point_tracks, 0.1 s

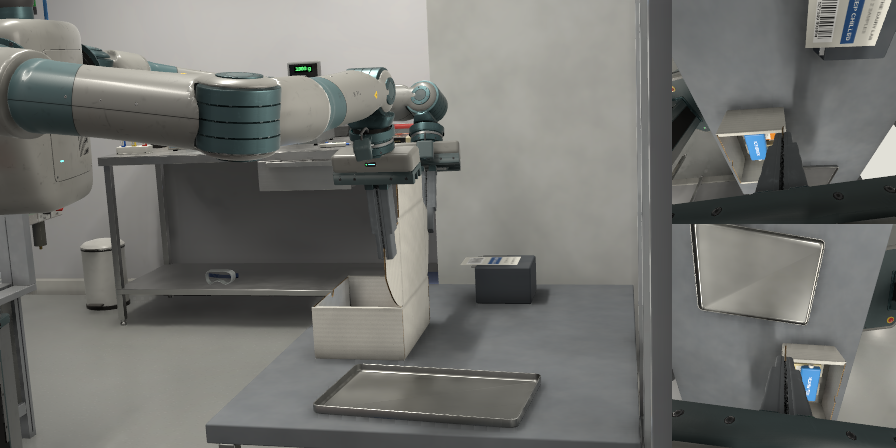R 81 41 1623, 13 93 35, -93 0 36, 2. L 175 3 1962, -2 95 -31, 98 -3 -17, 2. Base. Camera 1366, -6 -98 -17
0: (376.8, 177.7, 1.581)
1: (392.4, 249.1, 1.619)
2: (379.4, 248.9, 1.627)
10: (425.8, 166.2, 1.999)
11: (431.7, 224.5, 1.960)
12: (420.4, 224.8, 1.964)
base: (0.000, 0.000, 0.000)

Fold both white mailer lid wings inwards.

0: (362.0, 176.9, 1.594)
1: (380.3, 248.2, 1.626)
2: (369.8, 247.4, 1.638)
10: (406.8, 166.9, 2.002)
11: (419.7, 224.4, 1.965)
12: (409.4, 225.2, 1.963)
